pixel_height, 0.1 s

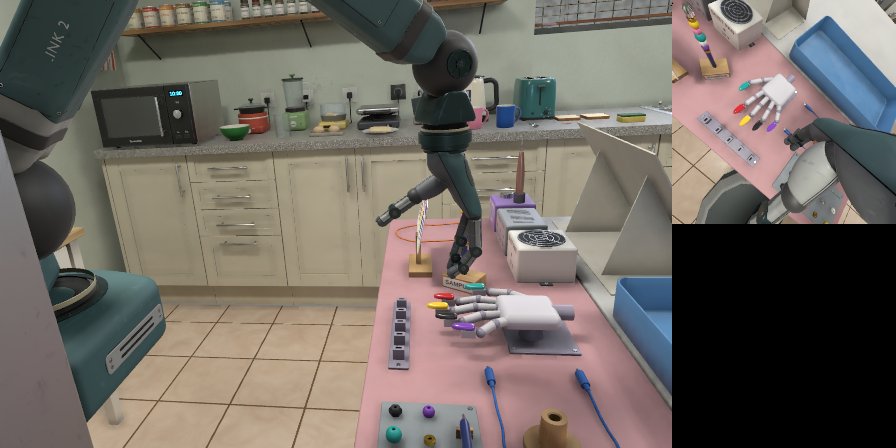R 99 248 623, -59 80 10, 79 60 -13, 96, tips 15 -12 123, 21 106 124, 4 106 126. Base. Camera 452, -2 32 95, 100 7 0

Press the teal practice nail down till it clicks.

R415243209500500501500t500500501i500500500m500500500 B500500500
